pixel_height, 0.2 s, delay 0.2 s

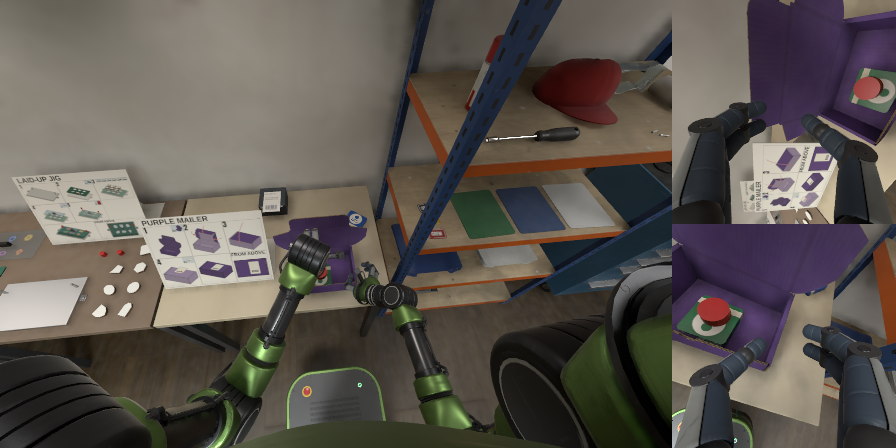R 79 857 373, -15 61 78, 85 -32 42, 40, tips 0 -28 145, 12 29 147, -12 29 146. L -72 698 401, -8 59 80, 6 81 -59, 38, tips 0 28 146, 12 -27 147, -12 -27 147. Base. Head -6 56. Camera 991, 0 83 56, 100 0 0

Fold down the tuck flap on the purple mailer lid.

R352261110500500500489t500505498i500496499m500496499 L304215315500500500499t500501500i500500500m500500500
